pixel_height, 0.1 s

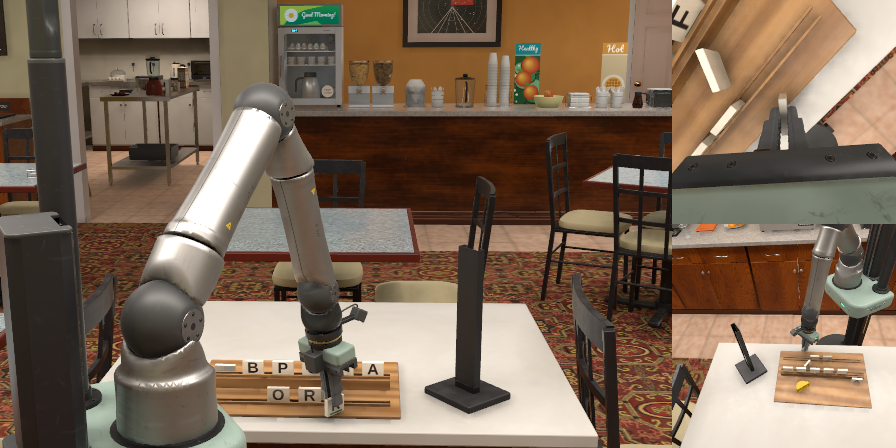R -8 685 1541, 12 99 12, 69 0 -72, 8. Base. Camera 729, 0 22 98, 100 1 0

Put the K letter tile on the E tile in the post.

R334387065500498500492 B500500500
